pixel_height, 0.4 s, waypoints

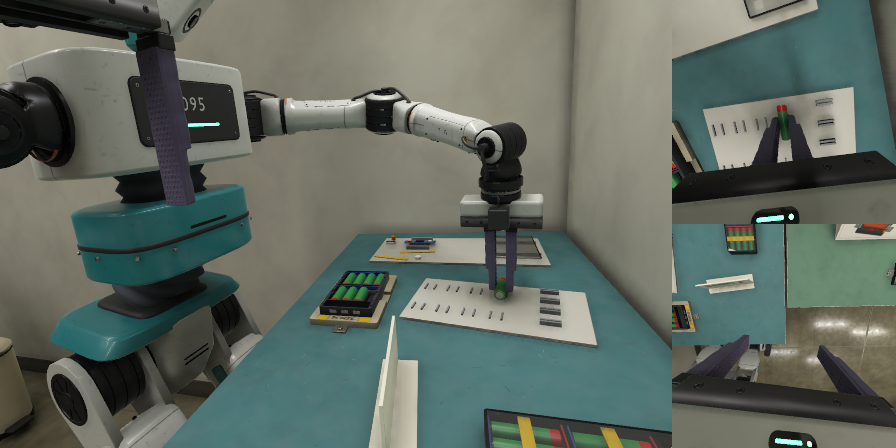R -166 31 247, 0 100 0, -46 0 -89, 128. L 280 298 657, 5 99 10, 88 0 -47, 17. Base. Camera 329, -2 23 97, 99 10 0

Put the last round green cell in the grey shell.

R093207297 L486261072500460500494 B500500500
